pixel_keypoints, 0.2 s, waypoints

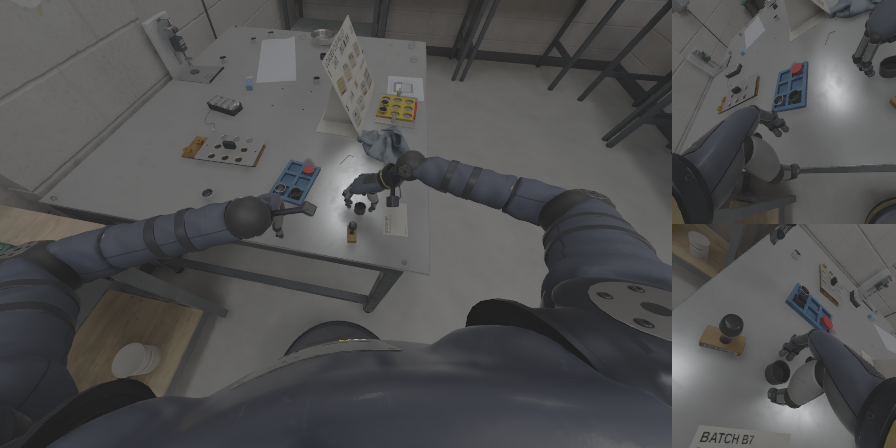R 78 -58 724, 0 51 86, -95 -27 16, 54, tips 15 12 125, 23 81 126, 6 81 125, -10 40 66, -21 39 59. L -149 -2 600, 1 51 86, 17 85 -51, 54, tips 15 -13 125, 24 -81 126, 6 -81 126, -10 -40 66, -21 -39 59. Base. Camera 1357, 0 -51 -86

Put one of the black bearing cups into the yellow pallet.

R527434500533475501513468499t500505500i500496500m500496500r500500500l500500499 L432456500444517496443479503t500501500i500500500m500500500r500500500l500500500 B500500500
